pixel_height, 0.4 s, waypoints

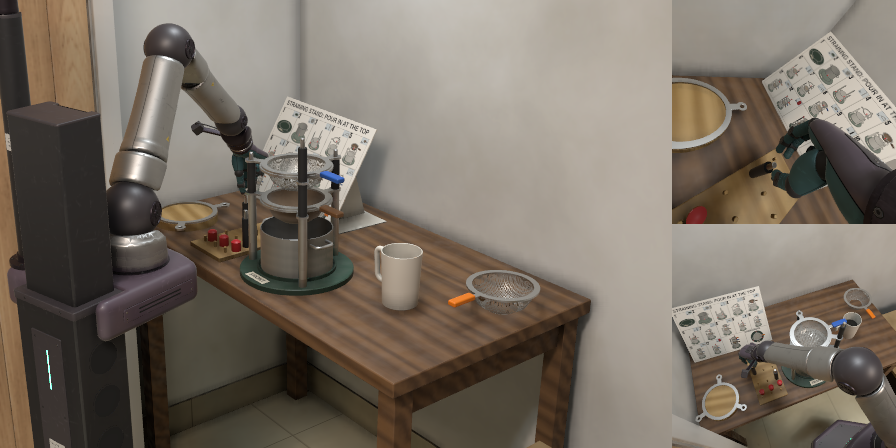R -220 806 2316, 0 100 1, 31 -1 95, 24, tips 15 27 124, 24 66 125, 6 66 125, -10 40 66, -22 39 60. Base. Camera 937, 0 36 93, 100 -1 0

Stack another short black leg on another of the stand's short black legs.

R245203084499500500499t500500500i500499500m500500500r500500500l500500500 B500500500
